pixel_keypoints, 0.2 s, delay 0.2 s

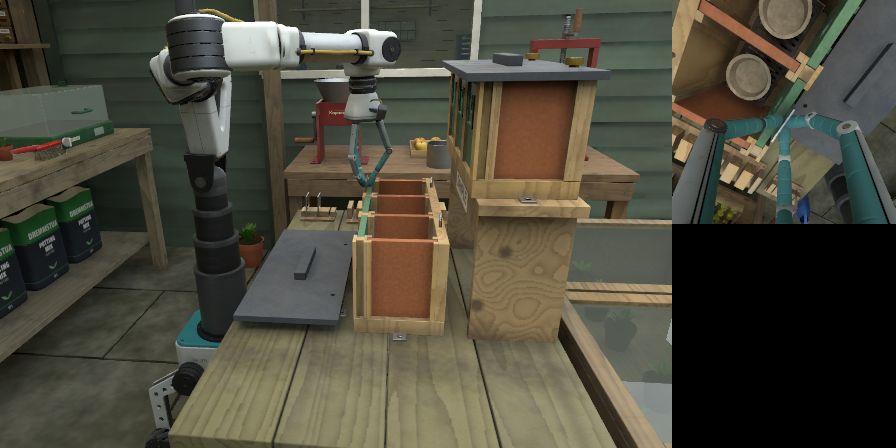R 70 -98 1116, 6 92 38, -99 2 10, 0, tips 0 -7 199, 4 4 198, -4 3 199. Base. Camera 500, -2 -93 -36

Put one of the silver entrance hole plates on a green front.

R527361500535436500523438500t500497500i503502500m497502500 B500500500
